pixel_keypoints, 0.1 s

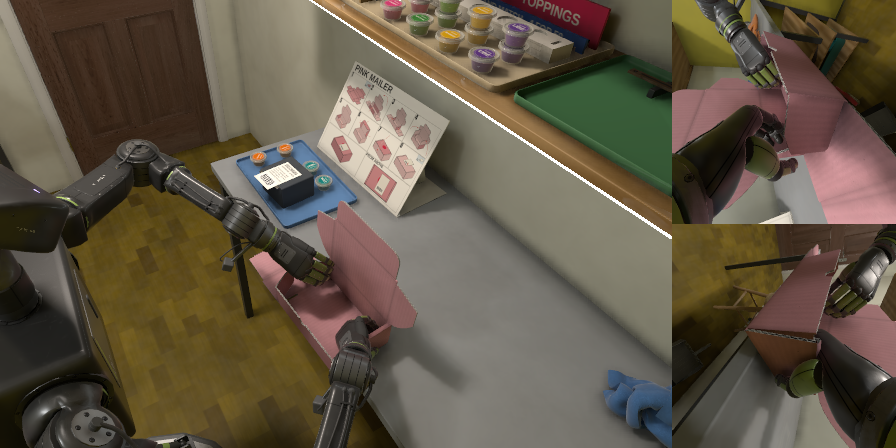R 75 268 1112, 59 28 76, -54 -57 63, 5, tips 13 36 124, 21 56 124, 4 57 124, -12 56 121, -27 60 109. L -48 112 1209, 53 25 81, -61 -55 57, 33, tips 15 -22 125, 21 -70 125, 4 -69 126, -13 -69 121, -27 -76 109. Base. Camera 1775, 0 -73 -68

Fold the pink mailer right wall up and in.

R500681509536692509530683506t504517494i500495498m500499500r500498499l500500500 L436541483467553480476571480t500497500i500501500m500500500r500500500l500504500 B500500500
